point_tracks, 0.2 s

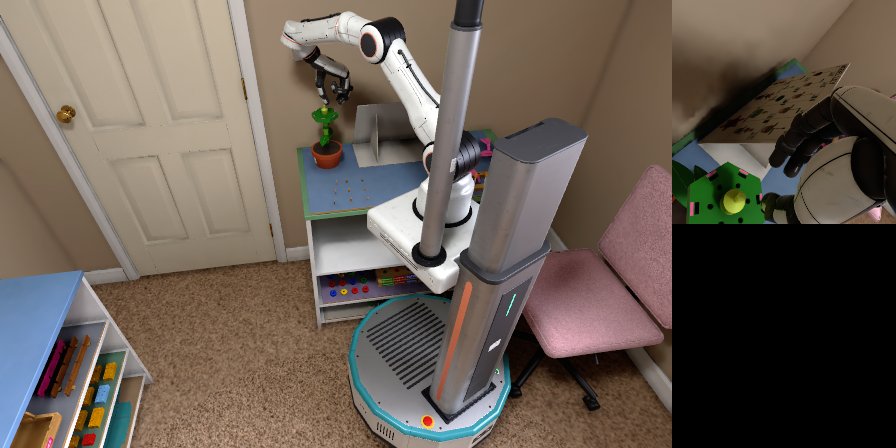R -12 -483 1595, 2 74 67, 94 -24 24, 29, tips 21 42 177, 33 92 178, 9 92 178, -14 57 93, -30 55 84. Base. Camera 1766, -4 -74 -67
0: (331.2, 67.2, 1.514)
1: (326.0, 99.2, 1.589)
2: (338.0, 97.1, 1.600)
3: (0.021, 0.042, 0.177)
4: (0.033, 0.092, 0.178)
5: (0.009, 0.092, 0.178)
6: (-0.014, 0.057, 0.093)
7: (-0.030, 0.055, 0.084)
base: (0.000, 0.000, 0.000)

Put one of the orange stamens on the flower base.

0: (342.4, 65.3, 1.490)
1: (336.7, 98.0, 1.564)
2: (348.9, 95.8, 1.576)
3: (0.022, 0.042, 0.177)
4: (0.033, 0.091, 0.178)
5: (0.009, 0.092, 0.177)
6: (-0.014, 0.057, 0.094)
